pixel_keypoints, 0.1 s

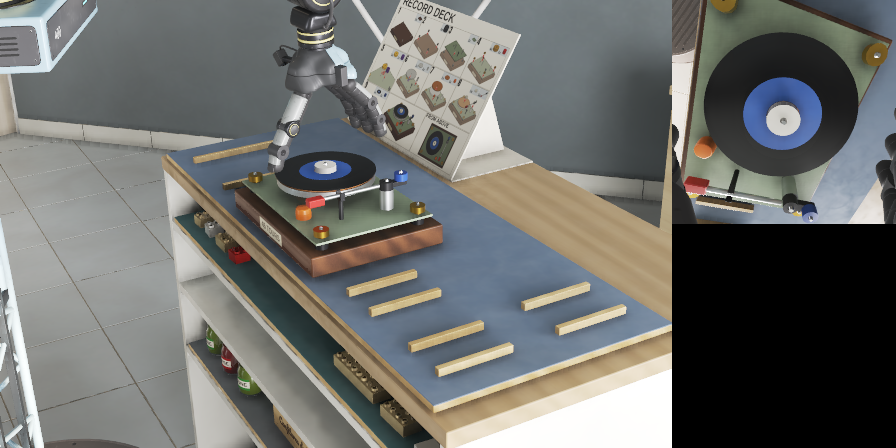R -20 -136 1802, 7 88 47, 74 -36 57, 152, tips 0 -106 168, 30 103 170, 0 104 170, -30 103 170. Base. Camera 795, -4 -90 -42

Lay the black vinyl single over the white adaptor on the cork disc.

R480234487446360487522314488t500500500i500500500m500500500r500500500 B500500500
